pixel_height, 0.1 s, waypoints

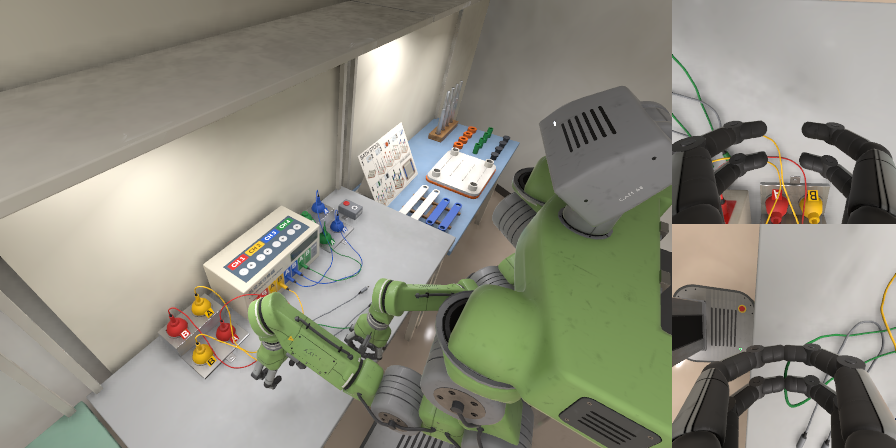R 101 916 466, -19 98 -3, -88 -16 45, 0, tips 19 -4 131, 18 5 131, -18 7 131, -18 -7 131. L -117 878 393, 0 100 0, -57 0 -82, 33, tips 18 25 131, 18 -25 130, -18 -25 130, -18 25 130. Base. Camera 977, 2 68 73, 100 -3 0

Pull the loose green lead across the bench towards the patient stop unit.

R351309203523485538500t500520482i500470472m500470474r500530474 L279367100499500500499t500501500i500500500m500499500r500501500 B500500500
